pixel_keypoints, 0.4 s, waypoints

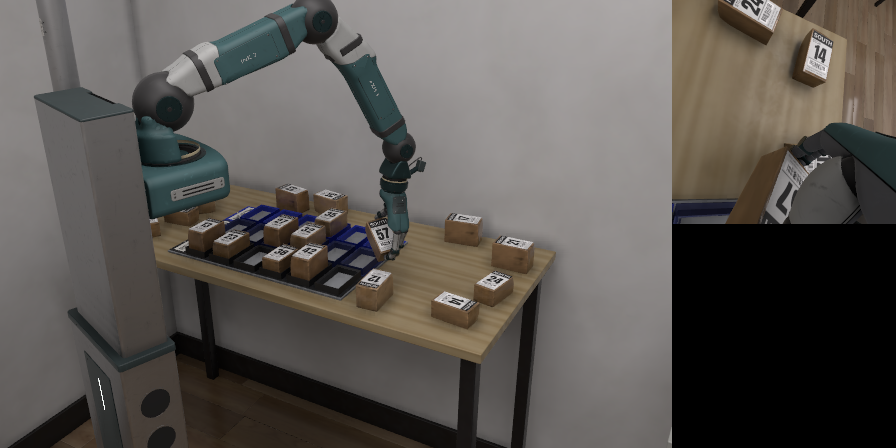R 119 30 1722, -32 53 79, 25 85 -47, 95, tips 15 -8 123, 21 102 125, 5 101 125. Base. Camera 851, -3 -91 -40

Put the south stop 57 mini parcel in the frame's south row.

R546460538538493534528530525t500511502i500491502m500497500 B500500500
